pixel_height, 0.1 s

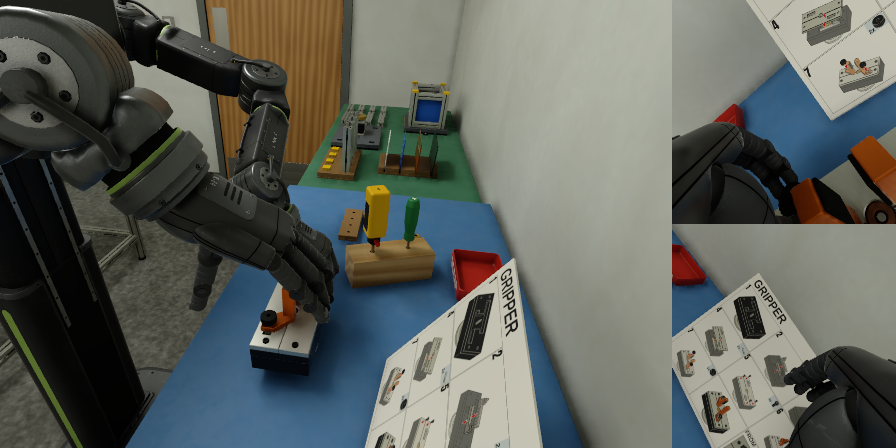R -58 222 248, 0 100 0, 100 0 10, 81, tips 13 -10 103, 18 89 104, 3 90 105, -11 90 102, -24 88 86. L -29 455 553, 0 100 -1, -100 0 6, 20, tips 11 -24 104, 20 -58 105, 5 -56 104, -9 -35 47, -18 -35 42. Base. Camera 570, 1 51 86, 100 -3 0

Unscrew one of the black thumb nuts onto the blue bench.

R258296348t500500500i500500500m500500500r500500500l500500500 L313280117500511500485t503488497i500505499m500504498r500500500l500500500 B500500500
